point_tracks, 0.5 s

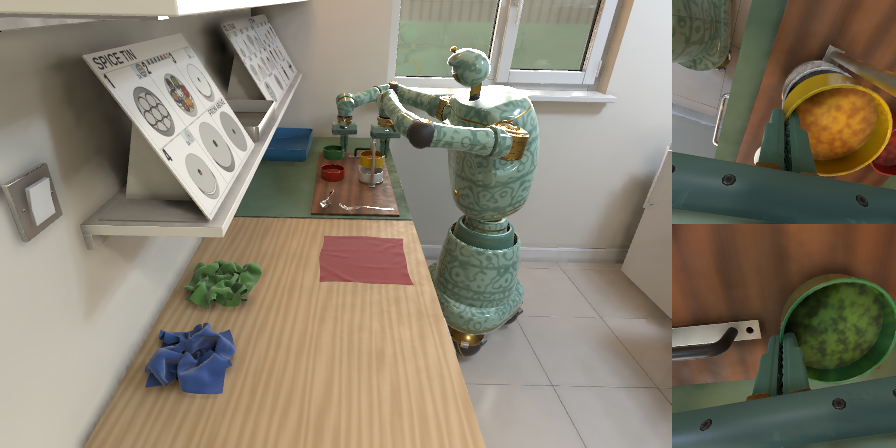R 36 -351 1987, -2 88 47, -99 4 -11, 2. L 191 -277 1702, -1 88 48, -99 5 -12, 3. Base. Camera 676, 2 -88 -47
0: (343.6, 122.1, 1.930)
1: (345.2, 147.6, 1.988)
2: (340.5, 147.7, 1.985)
10: (385.0, 123.9, 1.645)
11: (380.2, 153.8, 1.701)
12: (385.7, 153.6, 1.703)
base: (0.000, 0.000, 0.000)

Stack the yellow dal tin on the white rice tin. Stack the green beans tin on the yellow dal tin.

0: (343.7, 122.0, 1.930)
1: (345.0, 147.6, 1.988)
2: (340.7, 147.7, 1.985)
10: (384.8, 125.7, 1.648)
11: (380.2, 155.4, 1.704)
12: (385.1, 155.3, 1.707)
